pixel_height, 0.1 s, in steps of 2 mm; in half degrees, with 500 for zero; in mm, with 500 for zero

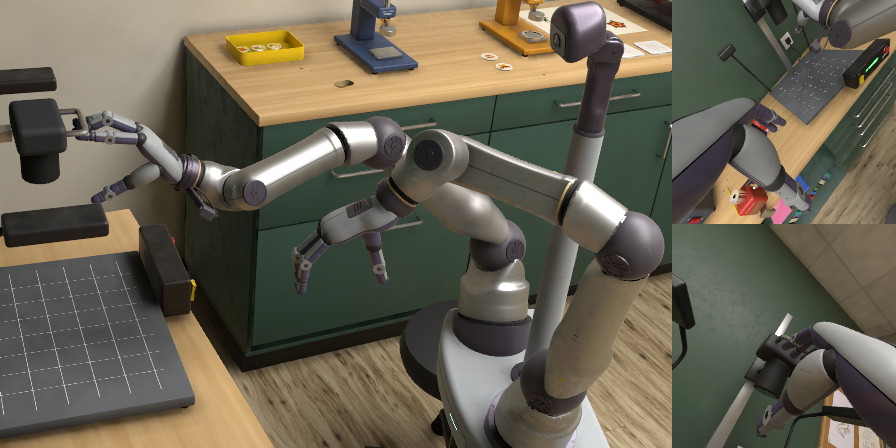R -328 836 1540, -92 17 -34, -16 -98 -5, 106, tips 16 -12 136, 28 115 137, 6 110 138, -17 114 134. L 82 908 1377, 0 100 0, 100 0 10, 106, tips 17 12 136, 28 -115 137, 6 -116 138, -18 -116 134. Camera 2094, 4 51 86, 100 -8 0

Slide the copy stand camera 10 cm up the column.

R089148644501499501500t500500500i500500500m500510499r500503499 L340275593
